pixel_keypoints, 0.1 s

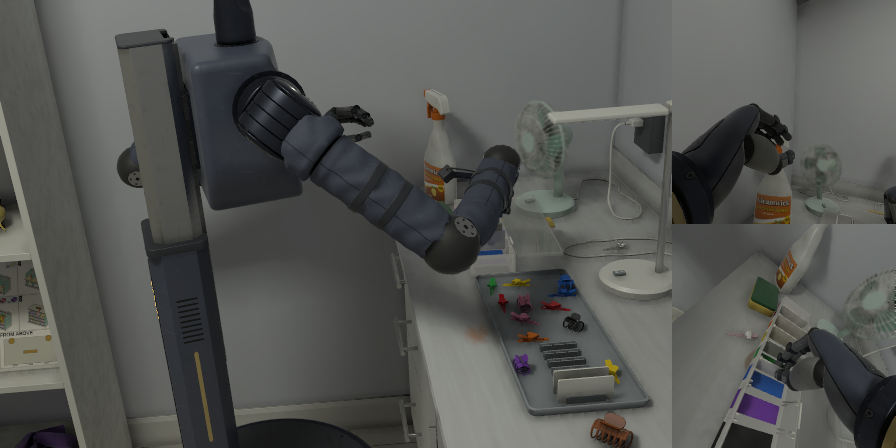R 314 17 1693, 5 90 44, 8 -44 89, 0, tips 15 41 125, 24 53 125, 6 54 124, -11 43 56, -22 42 51. L 69 -218 1820, 98 12 -13, -13 99 -9, 15, tips 15 -32 124, 21 -62 125, 4 -62 125, -13 -62 121, -28 -64 109. Base. Camera 753, -8 -92 -39

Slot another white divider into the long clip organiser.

R649429499647512497647503501t500499500i500501500m500501500r500500500l501500500 L478347500528368500530342500t501500500m500500500l500500500 B500500500
